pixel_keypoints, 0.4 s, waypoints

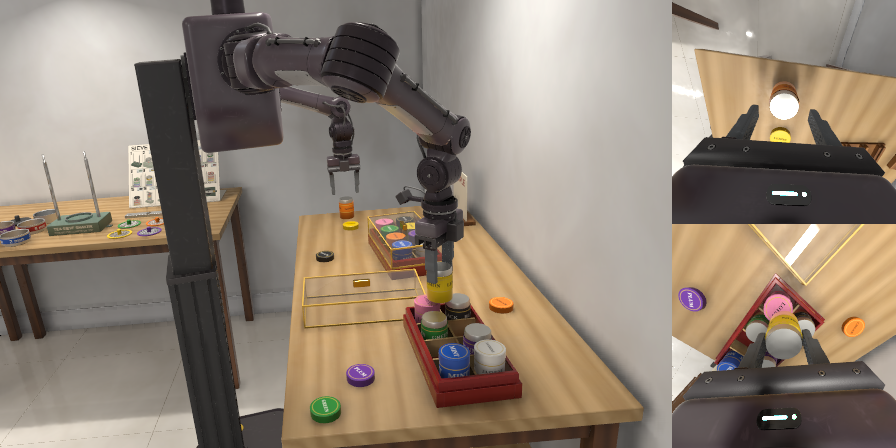R 210 96 1078, 7 94 33, 64 -30 71, 50. L 32 -119 1875, 7 94 33, 99 -10 5, 72. Base. Camera 613, -7 -94 -33

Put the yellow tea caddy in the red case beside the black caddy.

R630497453622593456636575452 L506398500 B500500500
